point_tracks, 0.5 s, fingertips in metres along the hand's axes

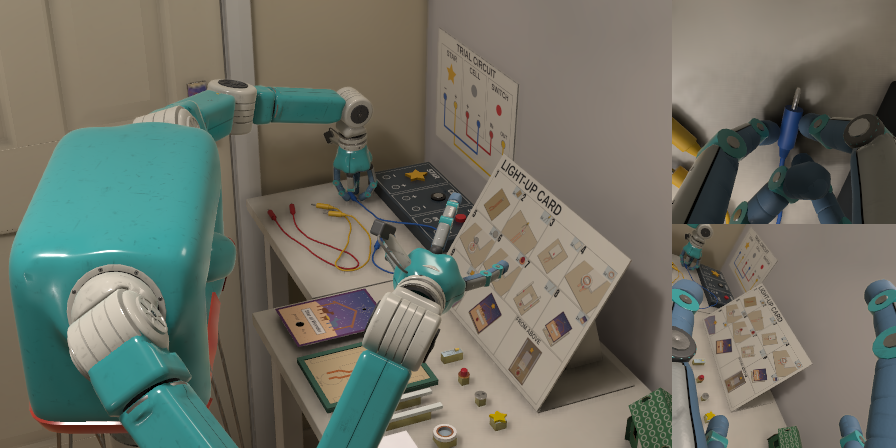R 136 36 1400, 30 -38 88, 94 24 -22, 126, tips 0 -73 123, 72 0 123, 0 72 123, -72 0 123. L 38 -62 2419, 3 83 55, 18 -55 82, 0, tips 0 23 123, 13 0 126, 0 18 82, -17 0 121. Base. Camera 1159, -2 -87 -50
0: (421.2, 293.6, 1.295)
1: (388.0, 237.8, 1.416)
2: (500.9, 266.9, 1.384)
3 thumb: (0.000, -0.073, 0.123)
4 index: (0.072, 0.000, 0.123)
5 middle: (0.000, 0.072, 0.123)
6 ring: (-0.072, 0.000, 0.123)
10: (351.6, 146.0, 2.352)
11: (353.5, 191.9, 2.427)
12: (351.9, 196.8, 2.410)
13 thumb: (0.000, 0.023, 0.123)
14 index: (0.013, 0.000, 0.126)
15 middle: (0.000, 0.018, 0.082)
16 ring: (-0.017, 0.000, 0.121)
base: (0.000, 0.000, 0.000)

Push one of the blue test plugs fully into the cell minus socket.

0: (421.6, 293.4, 1.295)
1: (388.3, 237.8, 1.416)
2: (501.3, 266.8, 1.384)
10: (352.0, 146.9, 2.353)
11: (353.9, 192.8, 2.428)
12: (352.4, 197.7, 2.411)
13 thumb: (0.000, 0.022, 0.123)
14 index: (0.018, 0.000, 0.124)
15 middle: (0.000, 0.017, 0.080)
16 ring: (-0.017, 0.000, 0.122)
